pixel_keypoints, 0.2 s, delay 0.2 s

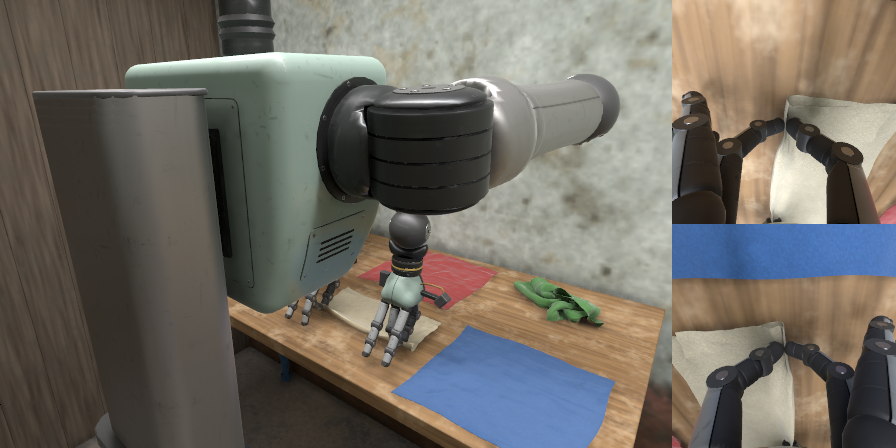R 133 232 855, -2 96 28, -65 20 -73, 0, tips 0 -10 143, 23 89 140, 0 8 144, -23 88 141. L -34 189 996, -2 96 28, 65 -21 73, 0, tips 0 11 143, 23 -85 142, 0 -6 143, -23 -79 144. Base. Camera 520, -2 -95 -32

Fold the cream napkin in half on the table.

R568588500570663510558675490t500488502i500510492m500512502r500511492 L485547500491612509479622491t500512502i500483488m500486503r500477486 B500500500
